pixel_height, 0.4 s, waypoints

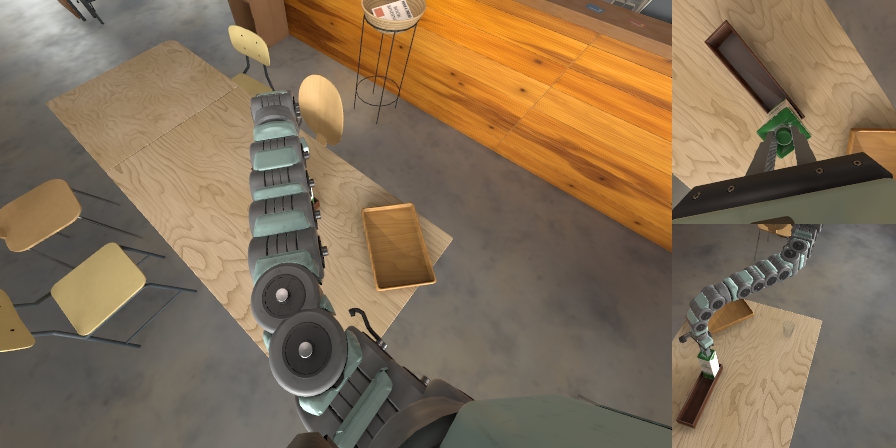R -144 699 494, 0 100 0, 93 0 37, 26. Base. Camera 945, 0 92 39, 100 0 0

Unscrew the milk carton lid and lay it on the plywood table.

R296175237500472501486 B500500500
